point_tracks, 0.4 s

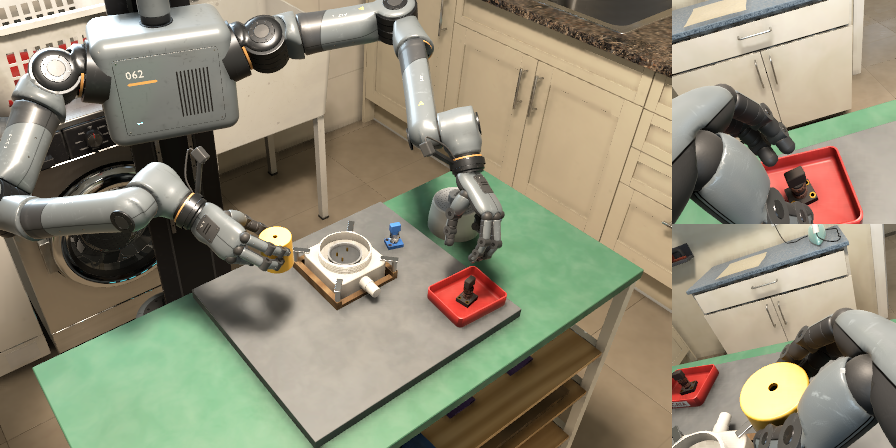R -110 34 1159, 75 24 61, 40 58 -72, 48, tips 17 17 123, 27 81 125, 6 81 124, -14 43 57. L 235 41 1232, -28 89 35, -67 -44 59, 45, tips 16 -17 124, 26 -79 125, 6 -79 125, -13 -40 64. Camera 945, 0 -77 -63
0: (212.2, 225.9, 1.086)
1: (265.6, 230.9, 1.184)
2: (278.5, 254.2, 1.135)
3: (0.017, 0.017, 0.123)
4: (0.027, 0.081, 0.125)
5: (0.006, 0.081, 0.124)
6: (-0.014, 0.043, 0.057)
10: (485.4, 185.9, 1.191)
11: (448.4, 237.2, 1.251)
12: (475.9, 253.3, 1.213)
13: (0.016, -0.017, 0.124)
14: (0.026, -0.079, 0.125)
15: (0.006, -0.079, 0.125)
16: (-0.013, -0.040, 0.064)

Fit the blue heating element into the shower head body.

0: (212.0, 225.5, 1.086)
1: (266.7, 232.9, 1.178)
2: (276.9, 251.2, 1.140)
3: (0.025, 0.072, 0.096)
4: (0.024, 0.050, 0.118)
5: (0.006, 0.049, 0.113)
6: (-0.013, 0.043, 0.057)
10: (436.8, 154.2, 1.213)
11: (414.0, 200.2, 1.302)
12: (431.5, 217.8, 1.258)
14: (0.026, -0.076, 0.124)
15: (0.006, -0.077, 0.125)
16: (-0.013, -0.040, 0.066)
